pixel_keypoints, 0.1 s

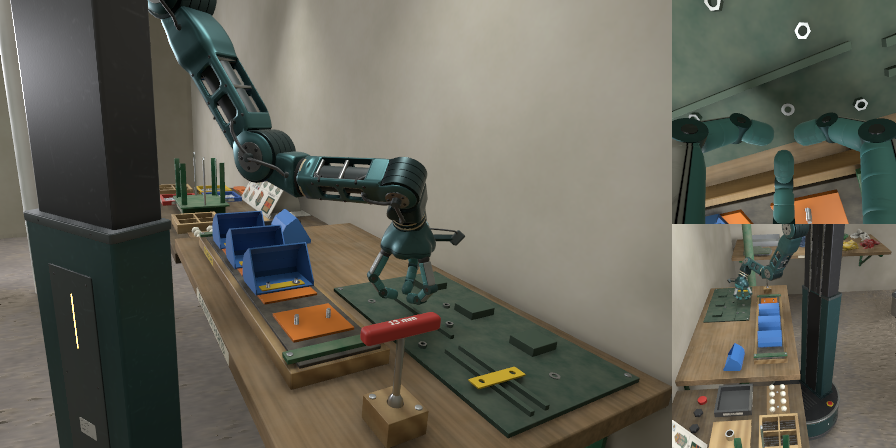R 126 139 801, -3 96 29, -41 25 -88, 22, tips 0 -19 136, 16 10 137, -17 10 137. Base. Camera 1242, 4 -97 -26

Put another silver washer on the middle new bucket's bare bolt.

R574535508572618506566633499t500500500i500500500m500500500 B500500500
